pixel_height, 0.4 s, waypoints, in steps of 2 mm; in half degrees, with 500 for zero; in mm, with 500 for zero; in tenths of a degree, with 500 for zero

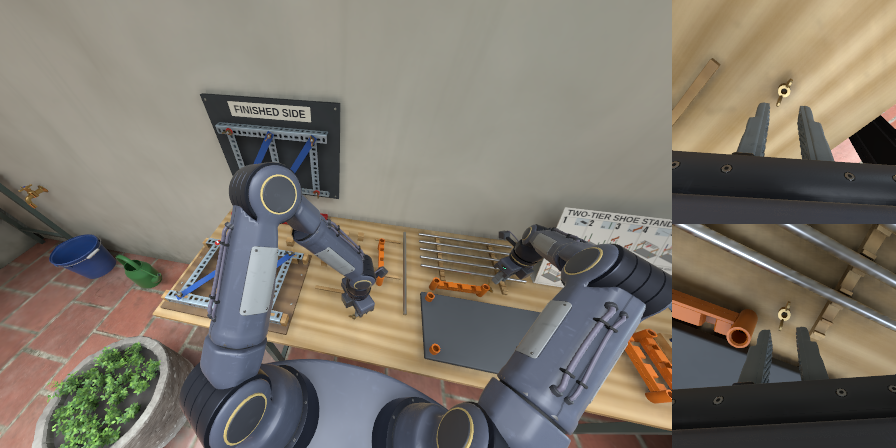R 579 713 400, 0 100 0, 95 0 32, 23. L 61 714 296, 0 100 0, 47 0 -88, 27. Base. Camera 1593, 0 73 68, 100 0 0

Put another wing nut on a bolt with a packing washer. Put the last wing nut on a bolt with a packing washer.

R498278439500500500504 L354310428 B500500500
